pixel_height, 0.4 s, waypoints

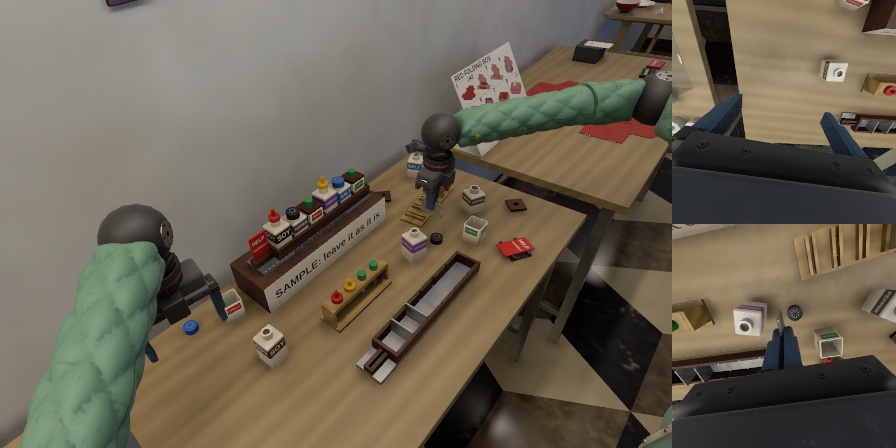R 190 666 853, -3 100 3, 64 0 77, 3. L -291 541 399, 0 100 0, 79 0 61, 110. Camera 807, -6 64 77, 100 9 0

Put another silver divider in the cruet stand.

R431250136503505503497 L187331266500500500500
